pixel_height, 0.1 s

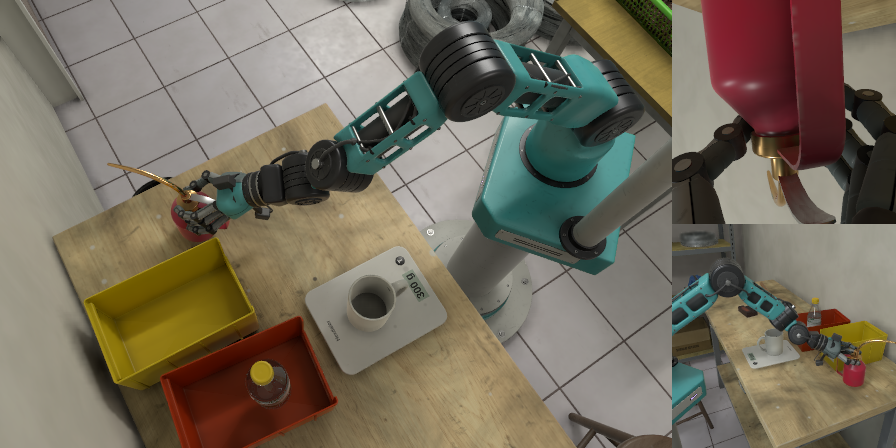R -230 867 413, -91 41 -1, 1 0 -100, 33, tips 0 -26 121, 19 36 123, 0 22 123, -19 17 123. Camera 984, 3 92 40, 100 -3 0

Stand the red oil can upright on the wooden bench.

R187201122500500500485t500517495i500493500m500487497r500493498
